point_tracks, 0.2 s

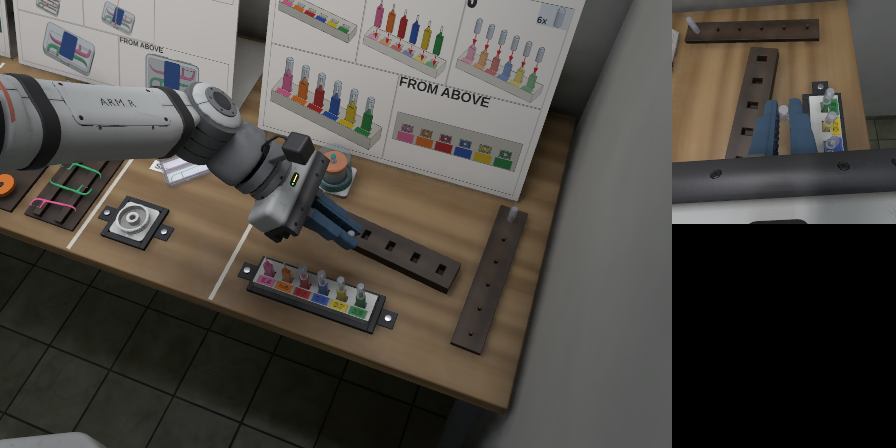R 15 13 751, 72 54 43, -32 81 -49, 9. Base. Camera 741, -3 -54 -84
0: (273.0, 177.7, 0.700)
1: (350.8, 223.8, 0.759)
2: (343.6, 243.1, 0.744)
base: (0.000, 0.000, 0.000)

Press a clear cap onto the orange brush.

0: (228.2, 184.7, 0.700)
1: (307.2, 236.1, 0.754)
2: (301.1, 249.3, 0.744)
